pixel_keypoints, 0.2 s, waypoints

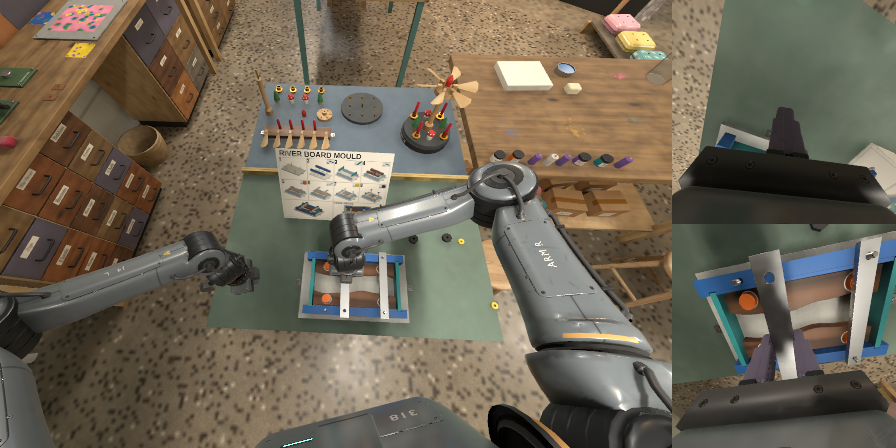R 30 158 727, 0 39 92, 100 3 -2, 28. L -272 188 739, 0 39 92, -21 -90 38, 0. Base. Head -12 67. Camera 1707, 0 -39 -92

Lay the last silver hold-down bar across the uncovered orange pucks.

R495557498492569498499569499 L403574501417577503417590498 B500500500
